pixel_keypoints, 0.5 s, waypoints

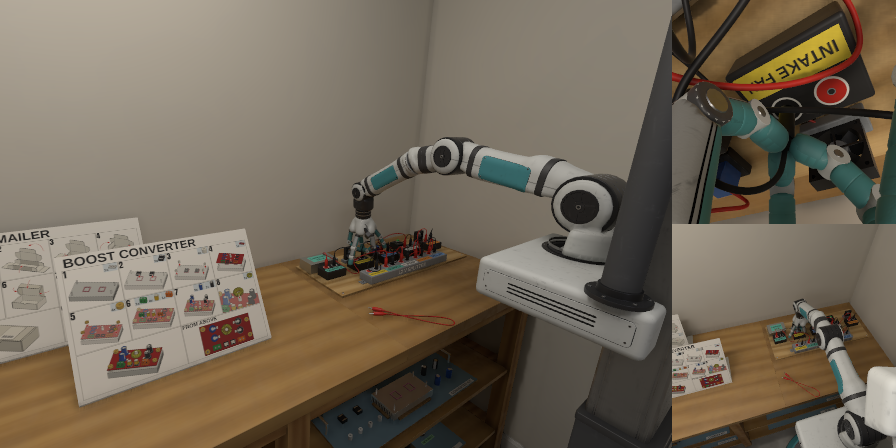R 105 107 1442, 2 91 41, -67 -30 68, 4, tips 0 -10 130, 98 -32 140, 7 9 134, -6 6 131, -93 -30 143. Base. Camera 570, 4 -96 -28

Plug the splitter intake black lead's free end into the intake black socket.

R526499500527542502524540497t500511493i491503505m490488488r508491491l503501501 B500500500
